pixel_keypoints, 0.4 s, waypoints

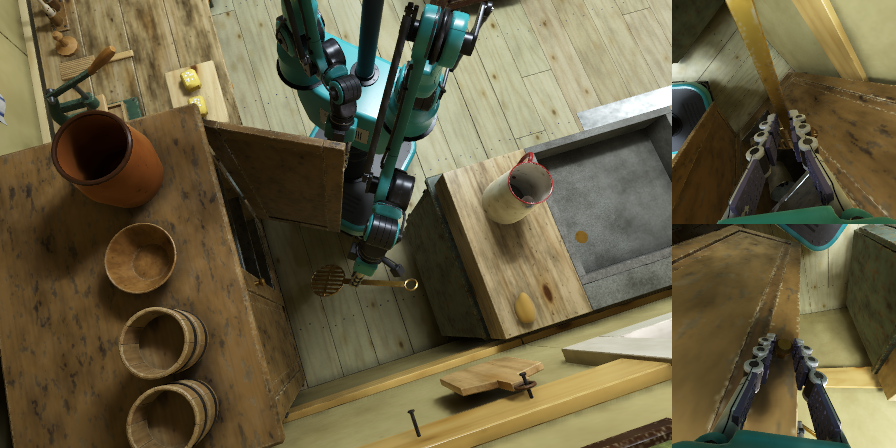R 1 -175 1350, -9 65 76, 98 18 -4, 25. L 53 144 1211, -18 50 85, -26 81 -53, 15. Camera 1334, 0 -23 -97

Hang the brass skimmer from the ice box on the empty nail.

R503362500494409500505412500 L543580407542628406547615403
